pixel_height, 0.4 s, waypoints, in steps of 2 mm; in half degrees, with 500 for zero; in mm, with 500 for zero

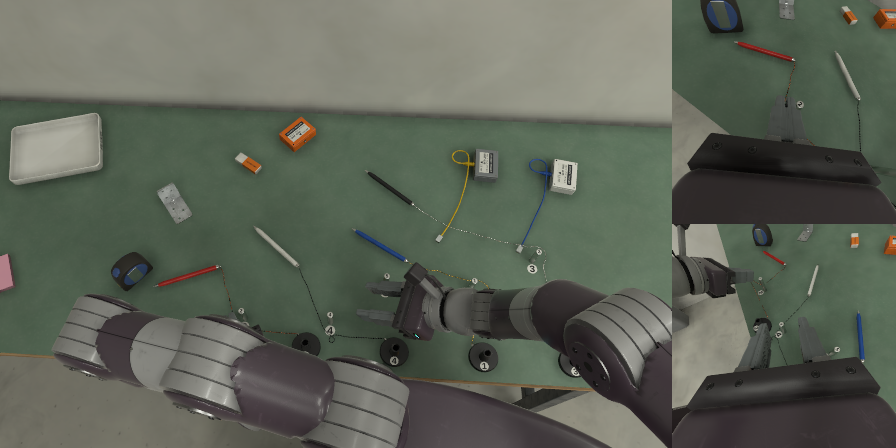R 45 914 285, -77 58 27, 33 0 94, 40. L -212 1006 274, -35 61 72, 90 1 43, 2. Camera 1922, -1 90 43, 100 2 0

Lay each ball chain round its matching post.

R370301504 L232331437500500500504
